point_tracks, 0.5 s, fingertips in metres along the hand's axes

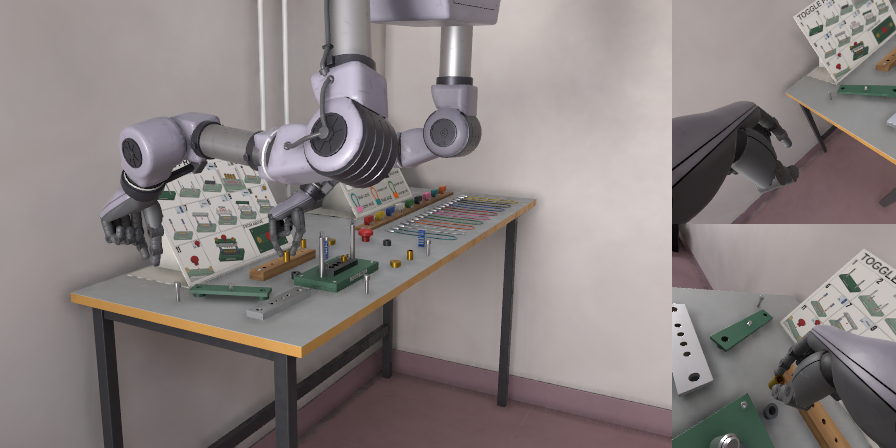R -113 59 1603, 0 99 14, -100 0 -2, 3, tips 15 33 124, 21 58 126, 5 45 62, -12 43 56, -28 40 51. L -309 51 1166, 10 94 32, 71 16 -68, 15, tips 15 -25 124, 22 -67 126, 5 -44 74, -11 -40 66, -27 -38 59. Base. Camera 496, 0 -97 -23
0: (284.5, 196.1, 1.586)
1: (290.1, 249.1, 1.604)
2: (279.8, 249.1, 1.603)
3 thumb: (0.015, 0.033, 0.124)
4 index: (0.021, 0.058, 0.126)
5 middle: (0.005, 0.045, 0.062)
6 ring: (-0.012, 0.043, 0.056)
7 little: (-0.028, 0.040, 0.051)
10: (132.2, 183.9, 1.127)
11: (152.1, 256.1, 1.154)
12: (140.8, 252.0, 1.178)
13 thumb: (0.015, -0.025, 0.124)
14 index: (0.022, -0.067, 0.126)
15 middle: (0.005, -0.044, 0.074)
16 ring: (-0.011, -0.040, 0.066)
17 little: (-0.027, -0.038, 0.059)
base: (0.000, 0.000, 0.000)

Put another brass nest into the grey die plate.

0: (321.7, 193.7, 1.590)
1: (324.7, 246.9, 1.605)
2: (316.2, 246.2, 1.610)
3 thumb: (0.016, 0.041, 0.122)
4 index: (0.020, 0.050, 0.123)
7 little: (-0.027, 0.040, 0.051)
10: (132.9, 184.2, 1.127)
11: (152.9, 256.4, 1.154)
12: (141.5, 252.3, 1.178)
13 thumb: (0.015, -0.026, 0.124)
14 index: (0.023, -0.067, 0.126)
